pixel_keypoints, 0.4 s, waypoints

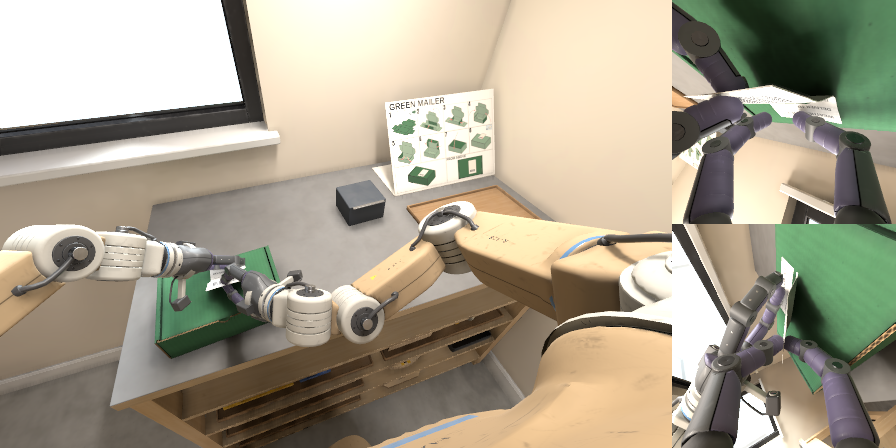R -217 120 559, -76 -5 65, 18 94 29, 0, tips 0 -7 145, 0 6 146. L -235 90 624, 36 18 91, -93 18 33, 21, tips 0 17 144, 0 -20 147. Base. Head -32 43. Camera 590, 0 -73 -69

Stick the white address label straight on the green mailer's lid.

R425606491388571487394599498t500489500i500514500 L350557506386564508405559502t500511504i500500500 B500500500 E504500
